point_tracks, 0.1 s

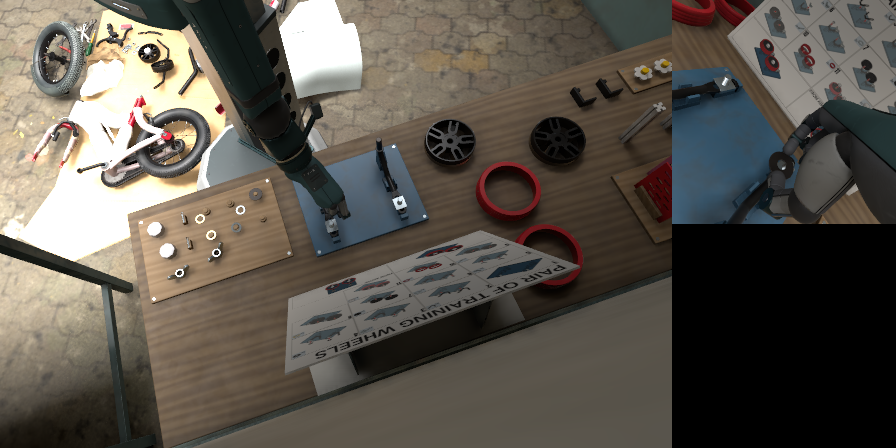R -10 -40 827, 11 31 94, 61 73 -31, 14, tips 18 26 107, 18 65 108, 6 45 64. Base. Camera 825, -7 -34 -94
0: (322.2, 178.9, 0.714)
1: (325.2, 197.4, 0.833)
2: (335.3, 209.3, 0.822)
3: (0.018, 0.026, 0.107)
4: (0.018, 0.065, 0.108)
5: (0.006, 0.045, 0.064)
base: (0.000, 0.000, 0.000)

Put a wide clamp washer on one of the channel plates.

0: (354.6, 175.6, 0.711)
1: (355.1, 196.9, 0.827)
2: (361.9, 203.5, 0.821)
3: (0.017, 0.029, 0.105)
4: (0.019, 0.060, 0.105)
